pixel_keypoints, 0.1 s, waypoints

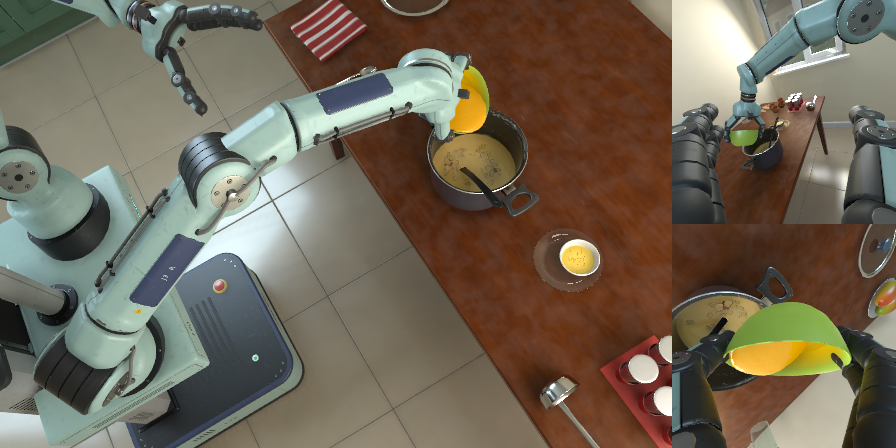R 241 -254 1155, 36 -10 93, 12 -98 -15, 116, tips 0 -68 177, 15 67 179, -15 74 178. L -202 -291 1011, 83 51 -24, -52 86 1, 152, tips 0 92 177, 15 -91 178, -15 -91 178. Camera 1233, -13 -36 -92

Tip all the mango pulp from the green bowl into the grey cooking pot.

R615319495613361502628273490t500510501i500491501m500491502 L338216499
